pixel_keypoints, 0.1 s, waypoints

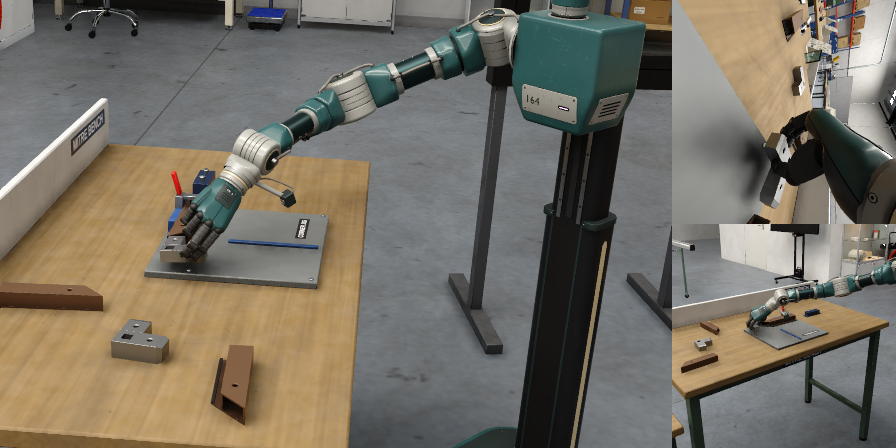R -269 47 1840, -65 70 30, -4 36 -93, 25, tips 16 27 124, 23 68 125, 6 68 125, -10 43 56, -22 42 51. Base. Camera 793, 5 -93 -37

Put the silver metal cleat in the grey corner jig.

R395479502356541499354551506t501526491i498485496m500488496r500499500l500500500 B500500500
